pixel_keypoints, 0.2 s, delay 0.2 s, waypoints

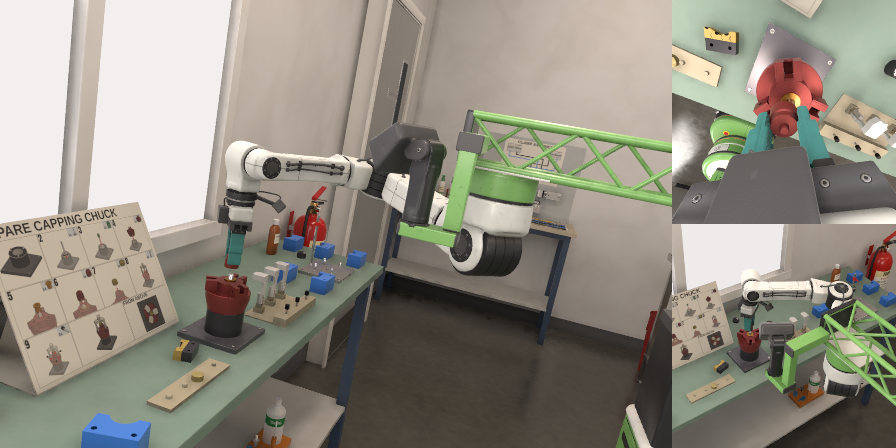R -234 74 1290, -17 97 19, -30 -24 92, 31. Base. Camera 564, 17 -96 -20

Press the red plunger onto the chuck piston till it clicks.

R404477507397555519395551497 B500500499
